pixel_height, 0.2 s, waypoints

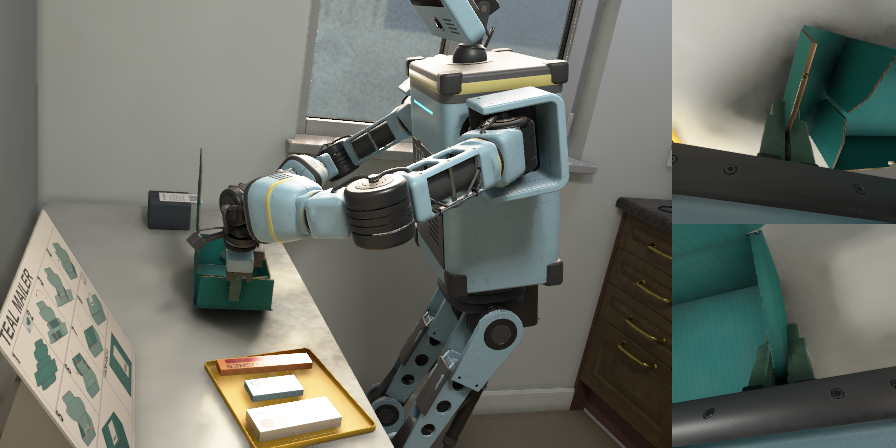R -187 601 1516, -55 82 -12, -19 1 98, 8. L -126 560 1207, -4 97 24, -19 -25 95, 2. Base. Camera 636, 4 31 95, 99 -13 0

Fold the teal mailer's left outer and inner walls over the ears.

R225252033501500500492 L233295069480501496498 B500500500
